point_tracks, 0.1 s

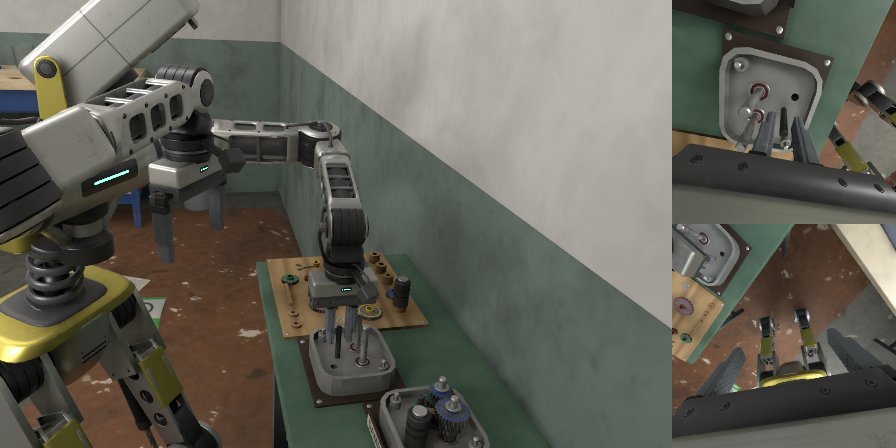R -206 18 761, -5 91 40, -37 36 -86, 110. L 6 196 931, -6 91 40, -97 4 -23, 22. Base. Camera 621, 5 -91 -40
0: (187.5, 155.5, 0.713)
1: (217.6, 219.8, 0.817)
2: (163.2, 253.8, 0.705)
10: (342.2, 274.1, 0.883)
11: (326.6, 334.6, 0.926)
12: (349.6, 332.5, 0.935)
base: (0.000, 0.000, 0.000)

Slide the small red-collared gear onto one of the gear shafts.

10: (342.8, 267.9, 0.878)
11: (326.9, 328.9, 0.921)
12: (350.0, 326.9, 0.931)
